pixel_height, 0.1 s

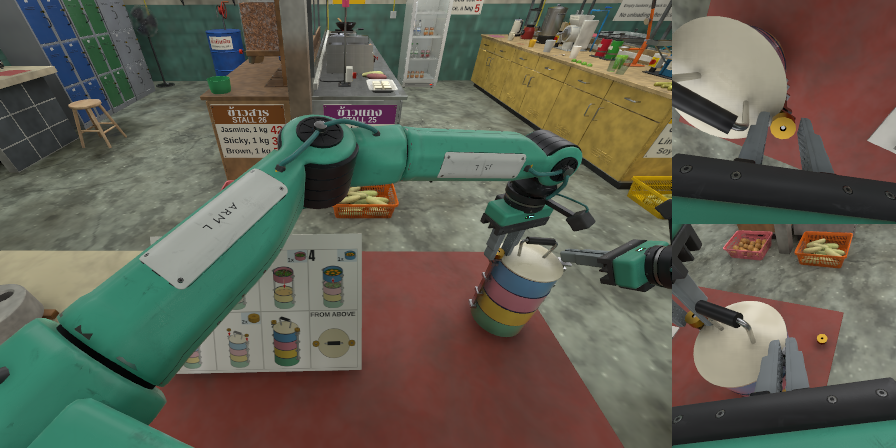R 470 415 408, -36 57 74, 90 1 43, 5. L 334 419 426, 0 100 0, -96 -1 -29, 31. Base. Camera 644, 0 63 78, 100 0 0

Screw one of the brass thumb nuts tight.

R570255229500500500495 L498249227500500500509 B500500500
